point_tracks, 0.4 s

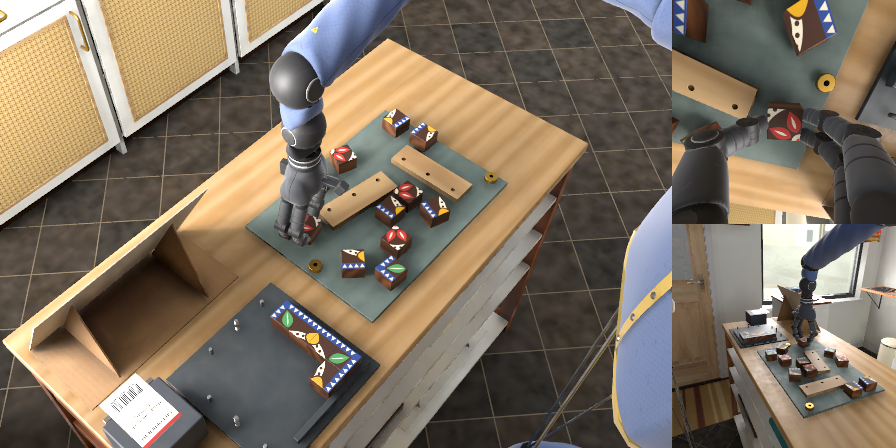R -59 -4 1429, -2 61 79, -48 69 -54, 39, tips 0 -31 176, 15 31 178, -15 31 178. Base. Camera 1189, 1 -61 -79
0: (304.1, 180.9, 1.333)
1: (312.6, 210.6, 1.445)
2: (297.4, 231.2, 1.413)
3: (0.000, -0.031, 0.176)
4: (0.015, 0.031, 0.178)
5: (-0.015, 0.031, 0.178)
base: (0.000, 0.000, 0.000)

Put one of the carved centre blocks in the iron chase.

0: (302.0, 176.5, 1.280)
1: (309.5, 210.5, 1.387)
2: (297.4, 226.3, 1.364)
3: (0.000, -0.017, 0.172)
4: (0.015, 0.020, 0.175)
5: (-0.015, 0.019, 0.175)
